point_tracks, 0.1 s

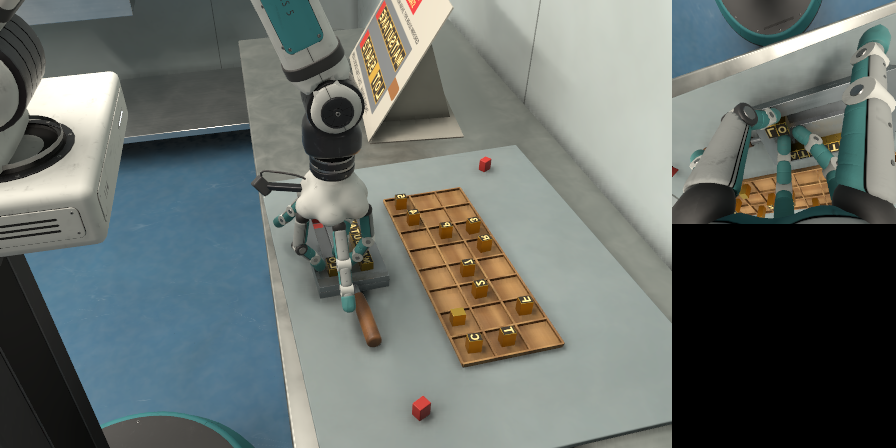R -5 49 931, 0 80 59, 87 -29 40, 24, tips 0 -20 147, 107 -35 135, 11 16 146, -12 17 147, -108 -35 134. Base. Camera 656, -4 -79 -61
0: (331.2, 187.6, 0.859)
1: (318.0, 260.9, 0.922)
2: (344.4, 251.4, 0.940)
3: (0.000, -0.020, 0.147)
4: (0.107, -0.035, 0.135)
5: (0.011, 0.016, 0.146)
6: (-0.012, 0.017, 0.147)
7: (-0.108, -0.035, 0.134)
base: (0.000, 0.000, 0.000)

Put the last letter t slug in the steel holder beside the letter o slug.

0: (331.2, 187.6, 0.860)
1: (317.9, 261.0, 0.922)
2: (344.6, 251.4, 0.940)
4: (0.110, -0.036, 0.131)
5: (0.012, 0.016, 0.147)
6: (-0.012, 0.016, 0.147)
7: (-0.112, -0.036, 0.129)
